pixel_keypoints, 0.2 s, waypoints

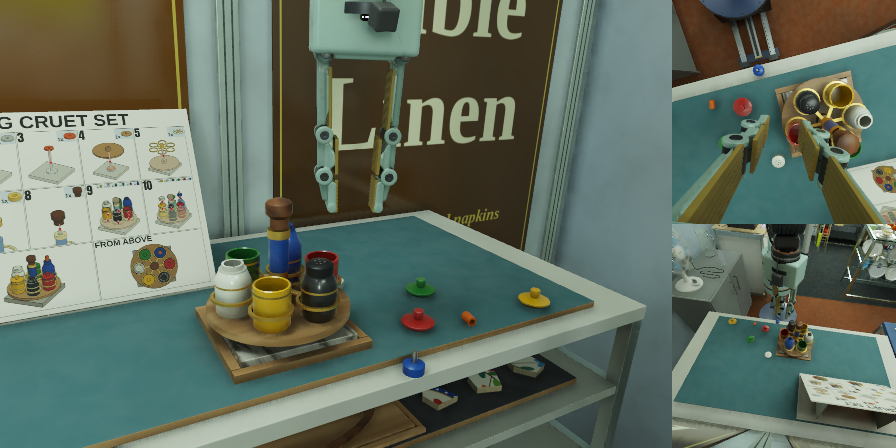R 23 -42 660, -4 95 32, -99 0 -11, 44. Camera 381, 3 -95 -32

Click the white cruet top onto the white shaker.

R530328577552464565500461579
